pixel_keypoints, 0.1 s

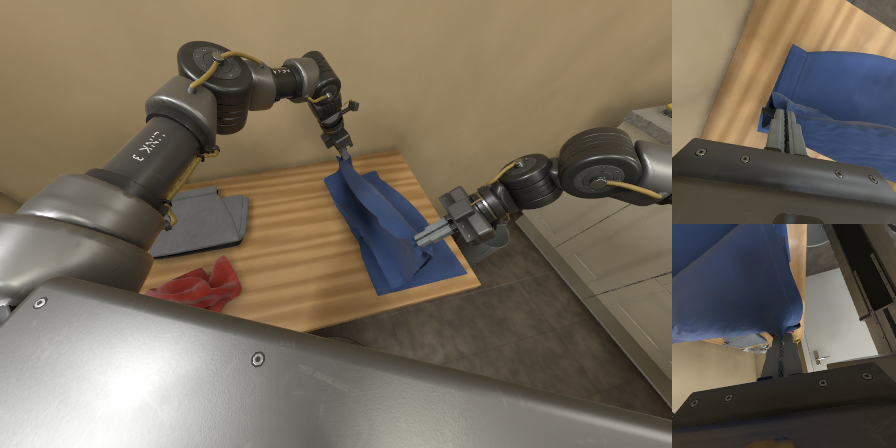R 188 34 489, -72 52 46, 22 80 -55, 3. L 29 -232 758, 29 40 87, 44 75 -49, 3. Base. Head 12 56. Camera 1443, 0 -56 -83

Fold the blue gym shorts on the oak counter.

R633475477574512479580529470 L495351491505397494504393488 B500500500 E500499
